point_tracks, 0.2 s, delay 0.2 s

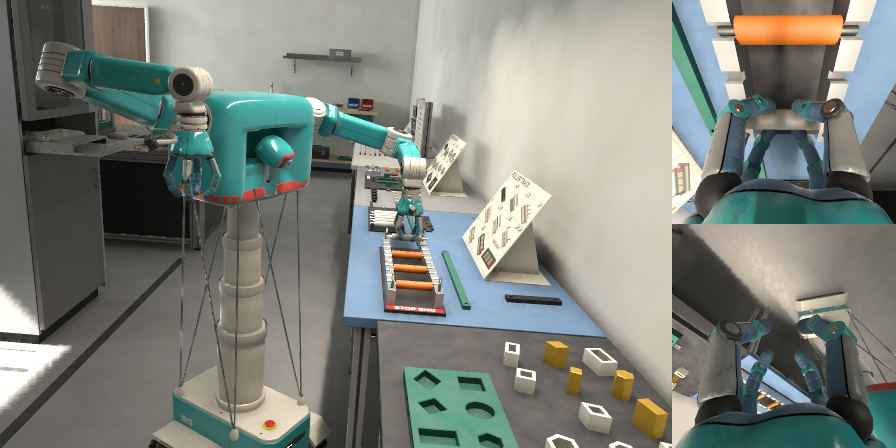R -293 -64 1099, -6 96 26, -2 -27 96, 42, tips 0 -28 123, 28 0 123, 0 27 123, -28 0 123. L 221 39 1674, -5 96 27, -74 14 -65, 29, tips 0 21 122, 21 0 122, 0 -21 122, -21 0 122. Base. Camera 559, 6 -96 -27
0: (190.8, 132.2, 1.067)
1: (188.0, 194.7, 1.069)
2: (195.0, 188.3, 1.129)
3: (0.000, -0.028, 0.123)
4: (0.028, 0.000, 0.123)
5: (0.000, 0.027, 0.123)
6: (-0.028, 0.000, 0.123)
10: (409.6, 198.0, 1.642)
11: (400.8, 236.8, 1.658)
12: (411.1, 234.3, 1.690)
13: (0.000, 0.021, 0.122)
14: (0.021, 0.000, 0.122)
15: (0.000, -0.021, 0.122)
16: (-0.021, 0.000, 0.122)
base: (0.000, 0.000, 0.000)

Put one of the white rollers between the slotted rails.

0: (190.8, 132.2, 1.067)
1: (187.9, 194.7, 1.069)
2: (195.0, 188.3, 1.129)
3: (0.000, -0.027, 0.123)
6: (-0.027, 0.000, 0.123)
10: (409.5, 199.0, 1.643)
11: (402.5, 237.4, 1.665)
12: (409.6, 235.7, 1.687)
13: (0.000, 0.012, 0.118)
14: (0.009, 0.001, 0.117)
15: (0.000, -0.009, 0.117)
16: (-0.008, 0.000, 0.116)
